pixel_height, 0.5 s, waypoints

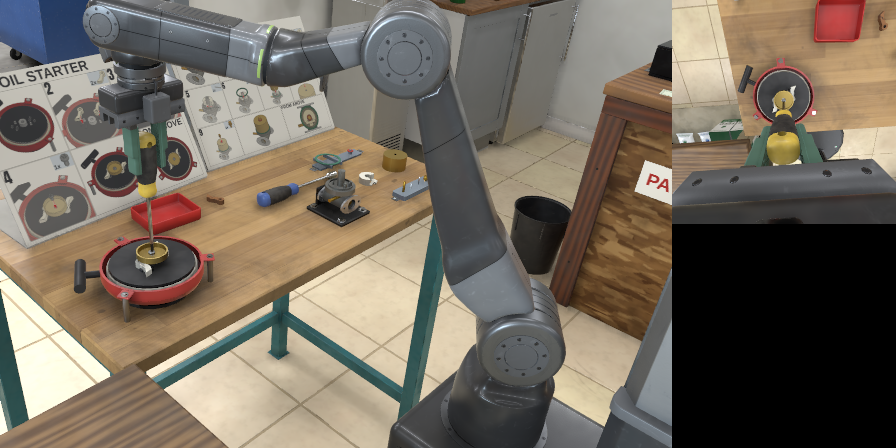R -247 436 895, 0 100 0, 66 0 75, 31. Base. Camera 669, 4 50 86, 100 -8 0

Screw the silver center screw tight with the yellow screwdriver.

R146165225500536501490 B500500500
